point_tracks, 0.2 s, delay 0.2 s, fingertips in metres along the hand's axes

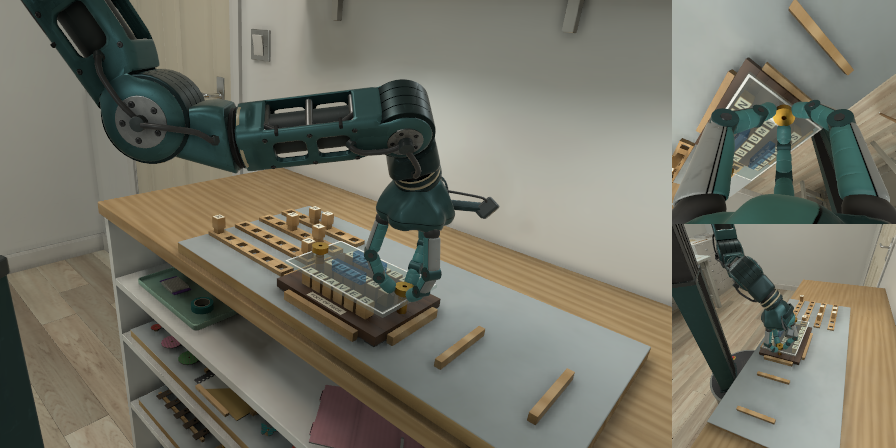R 94 82 660, -7 93 37, -57 27 -78, 22, tips 0 -19 152, 17 10 152, -17 10 152. Base. Camera 402, 6 -93 -37
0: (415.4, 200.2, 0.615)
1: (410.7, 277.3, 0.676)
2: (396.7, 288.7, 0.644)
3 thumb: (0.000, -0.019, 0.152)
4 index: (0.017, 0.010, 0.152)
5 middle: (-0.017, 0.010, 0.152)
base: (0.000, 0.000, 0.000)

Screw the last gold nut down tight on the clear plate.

0: (413.9, 199.3, 0.616)
1: (416.5, 279.6, 0.670)
2: (389.4, 285.0, 0.650)
3 thumb: (0.000, -0.021, 0.152)
4 index: (0.018, 0.011, 0.152)
5 middle: (-0.018, 0.011, 0.152)
